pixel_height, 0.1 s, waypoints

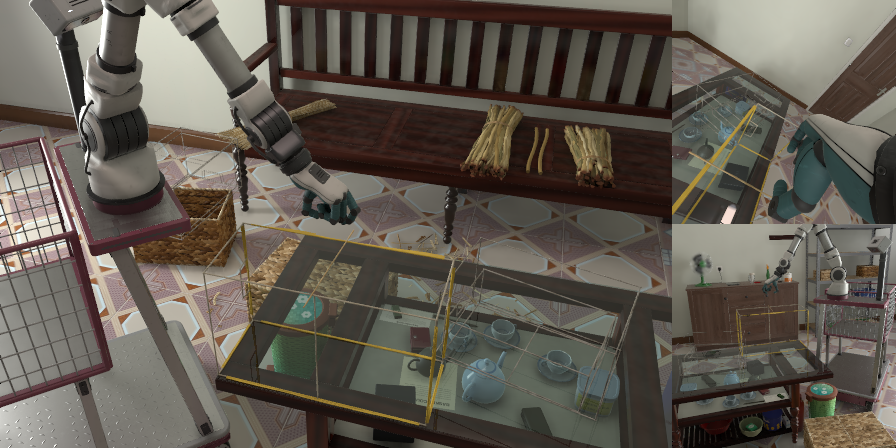R -18 737 1121, 2 100 3, 92 0 -39, 28, tips 16 17 107, 16 77 108, 7 44 74, -10 40 66. Camera 1155, 0 55 83, 100 1 0

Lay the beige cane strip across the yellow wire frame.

R329216432500500500499t500500500i500500500m500500500r500500500
